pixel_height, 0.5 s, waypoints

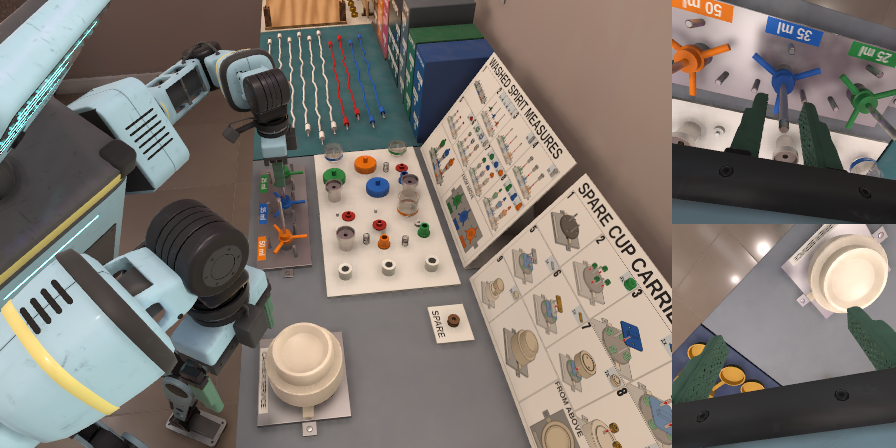R -138 517 279, 0 100 0, 41 0 91, 110. L -149 643 783, -1 100 0, -11 0 99, 30. Base. Camera 755, -3 71 70, 100 4 0

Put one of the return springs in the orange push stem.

R240357237 L291165153
